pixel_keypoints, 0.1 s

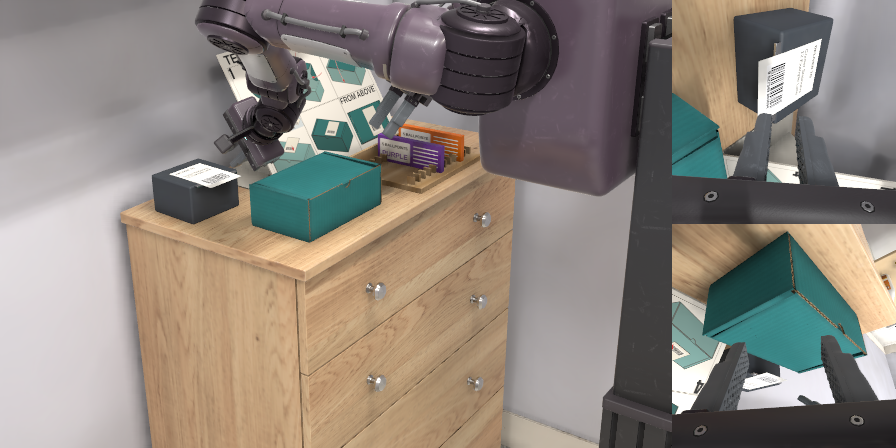R 88 -182 1794, -56 82 12, 34 37 -87, 55. L -180 -123 1697, -44 30 84, -49 -87 6, 18. Base. Camera 1647, -2 -92 -40

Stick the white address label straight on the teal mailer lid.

R583273500 L421361506385372506406427505 B500500500
